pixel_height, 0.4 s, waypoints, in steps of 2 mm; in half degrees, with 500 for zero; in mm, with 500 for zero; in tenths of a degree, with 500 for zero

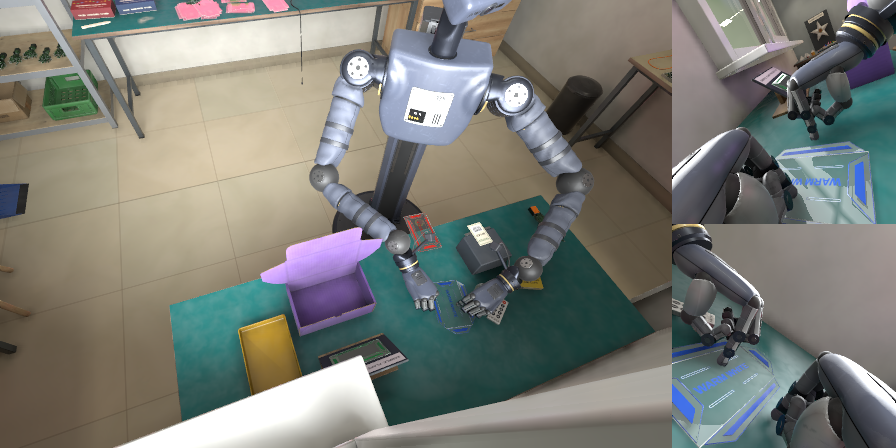R 342 988 356, 28 91 -31, 41 -40 -82, 0, tips 21 44 80, 18 45 123, 6 44 74, -10 41 66, -22 39 60. L 441 992 359, -45 89 -8, 69 40 61, 0, tips 22 -44 80, 18 -43 122, 6 -44 74, -10 -40 66, -22 -39 60. Base. Camera 1784, 5 84 54, 100 -6 0

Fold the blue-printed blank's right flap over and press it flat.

R430305394500500500500t501501500i499502500m500500500r500500500l500500499 L458305389501500499500t500500500i501507497m500500500r500500500l500500499
